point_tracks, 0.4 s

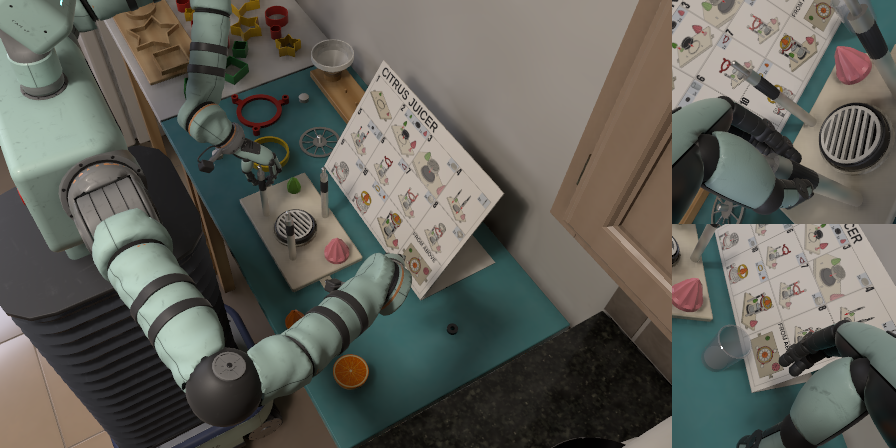R 89 114 1162, 0 59 81, 35 -76 55, 65, tips 12 0 104, 17 78 106, 4 78 105. L -155 -91 1388, 0 60 80, -100 7 -5, 14, tips 13 -25 105, 17 -51 105, 3 -52 105. Base. Camera 1999, -1 -59 -81
0: (389.9, 250.0, 1.065)
1: (377.7, 307.8, 1.139)
2: (392.8, 268.4, 1.185)
3: (0.012, 0.000, 0.104)
4: (0.017, 0.078, 0.106)
5: (0.004, 0.078, 0.105)
10: (255.6, 139.6, 1.292)
11: (253.2, 180.3, 1.387)
12: (269.3, 179.2, 1.389)
13: (0.013, -0.025, 0.105)
14: (0.017, -0.051, 0.105)
15: (0.003, -0.052, 0.105)
base: (0.000, 0.000, 0.000)

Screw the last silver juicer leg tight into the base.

0: (390.2, 251.0, 1.065)
1: (378.0, 308.6, 1.139)
2: (393.0, 269.4, 1.186)
3: (0.013, 0.000, 0.104)
5: (0.004, 0.079, 0.106)
10: (255.1, 141.1, 1.291)
11: (256.4, 182.0, 1.385)
12: (265.3, 178.9, 1.390)
13: (0.016, -0.051, 0.094)
14: (0.016, -0.035, 0.098)
15: (0.003, -0.045, 0.101)
